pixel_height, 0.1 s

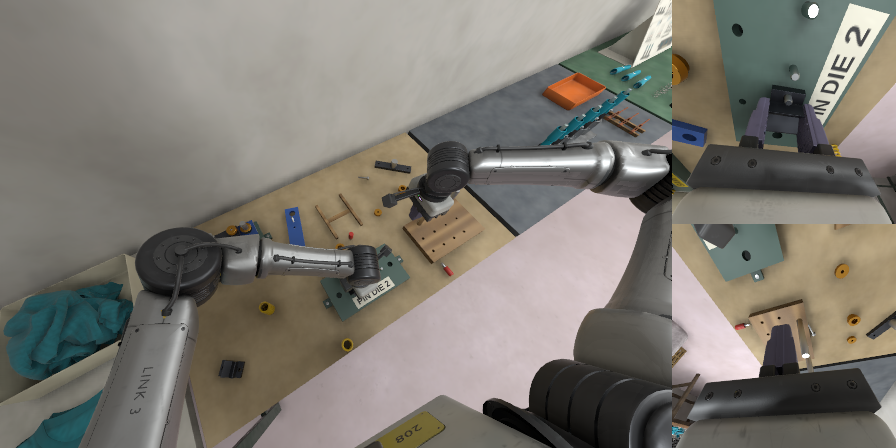R 213 505 294, 0 100 0, -41 0 91, 0. L 58 652 146, 0 100 0, 51 0 -86, 36. Base. Head -24 62. Camera 700, 0 89 46, 100 0 0

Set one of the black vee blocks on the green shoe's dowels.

R416212195 L355282048500500500518 B500500500
